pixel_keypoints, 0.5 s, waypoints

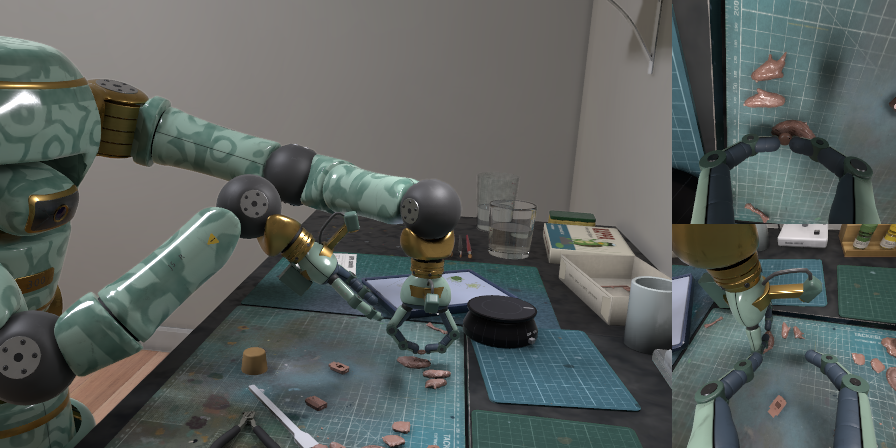R 40 90 697, 76 62 19, 5 24 -97, 33, tips 0 -22 96, 0 22 97. L 100 153 743, -3 98 18, -99 -5 9, 6, tips 0 9 84, 0 -8 84. Camera 1081, 2 -97 -24

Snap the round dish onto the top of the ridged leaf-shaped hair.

R481583587562662564562690569t500500500i500500500 L591546501576695500593696501t500497498i500502500
